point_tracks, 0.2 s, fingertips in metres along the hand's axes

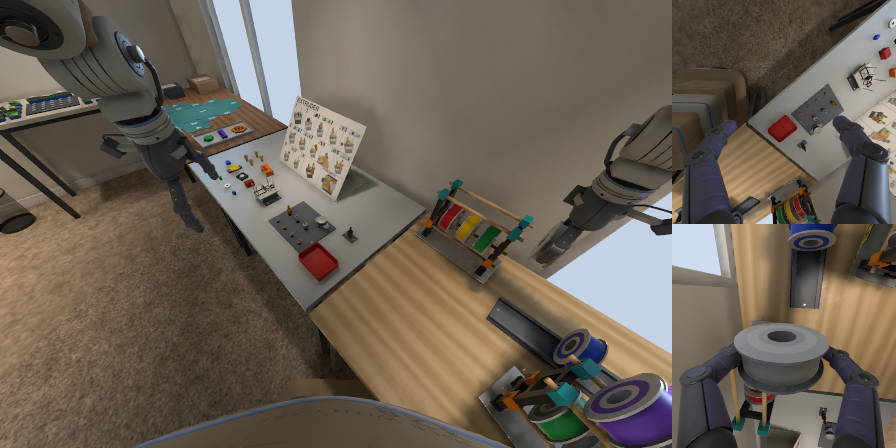R 446 41 460, 11 61 78, -75 57 -34, 82, tips 0 -53 146, 0 46 146. L -255 -50 439, 1 53 85, -9 -84 53, 115, tips 0 66 146, 0 -65 146. Base. Camera 1399, 0 -67 -74
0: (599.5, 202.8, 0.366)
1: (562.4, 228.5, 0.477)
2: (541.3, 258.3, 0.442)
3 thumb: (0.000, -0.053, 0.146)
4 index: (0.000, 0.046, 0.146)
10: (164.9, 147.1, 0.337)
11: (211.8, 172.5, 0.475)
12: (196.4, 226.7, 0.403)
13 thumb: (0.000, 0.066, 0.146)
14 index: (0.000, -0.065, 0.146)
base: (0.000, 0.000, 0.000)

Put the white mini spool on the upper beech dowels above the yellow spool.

0: (589.0, 169.4, 0.366)
1: (555.4, 202.5, 0.474)
2: (535.2, 227.2, 0.449)
3 thumb: (0.000, -0.032, 0.145)
4 index: (0.000, 0.017, 0.142)
10: (164.9, 147.2, 0.337)
11: (211.9, 172.5, 0.475)
12: (196.4, 226.8, 0.403)
13 thumb: (0.000, 0.067, 0.147)
14 index: (0.000, -0.066, 0.146)
